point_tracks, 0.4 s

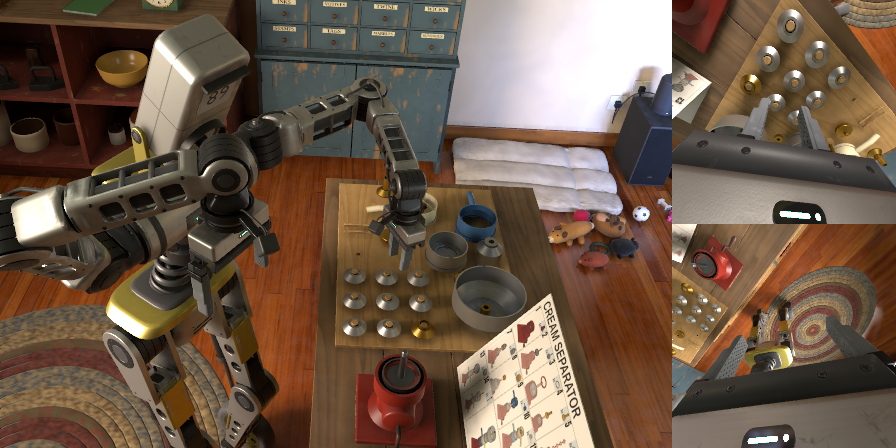R -147 83 969, -4 75 66, -57 52 -63, 110. L 143 77 1522, -4 76 65, -42 -61 67, 41. Base. Camera 2036, 4 -75 -66
0: (228.0, 217.6, 0.890)
1: (262.4, 255.6, 1.010)
2: (202.1, 307.5, 0.928)
10: (403.9, 216.4, 1.444)
11: (391.7, 248.3, 1.543)
12: (404.7, 265.4, 1.502)
base: (0.000, 0.000, 0.000)

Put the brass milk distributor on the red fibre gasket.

0: (228.0, 217.7, 0.890)
1: (262.4, 255.7, 1.010)
2: (202.1, 307.7, 0.928)
10: (400.4, 193.6, 1.534)
11: (387.9, 225.4, 1.632)
12: (402.9, 240.0, 1.594)
